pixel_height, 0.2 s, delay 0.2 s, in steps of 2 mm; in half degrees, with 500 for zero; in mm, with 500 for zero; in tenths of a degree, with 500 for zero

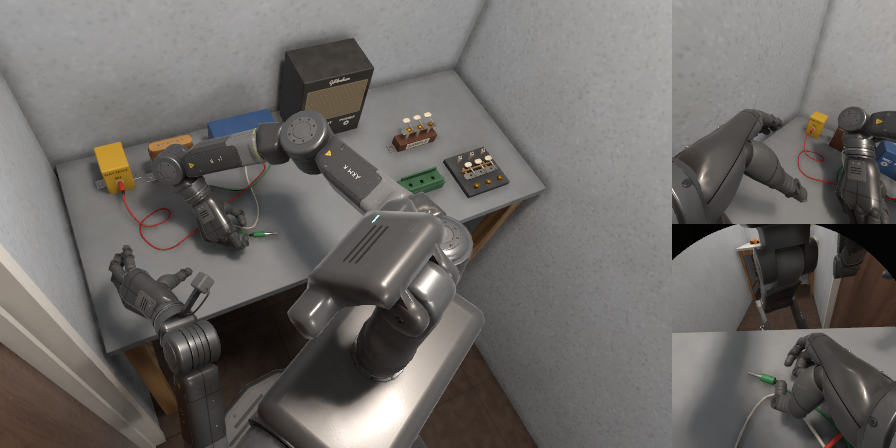R -45 1003 573, 64 75 17, 22 3 -98, 13, tips 17 27 106, 18 67 107, 6 44 74, -10 40 66, -21 39 59. L -199 878 420, -1 60 80, 96 23 -17, 96, tips 15 12 123, 21 -106 124, 4 -106 125, -13 -107 122, -28 -104 102. Base. Camera 1854, 14 85 52, 99 -16 0

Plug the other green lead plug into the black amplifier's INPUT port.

R253233417493504521501t500500501i500500501m500500500r500500500l500500500 L156262488500500500500 B500500500
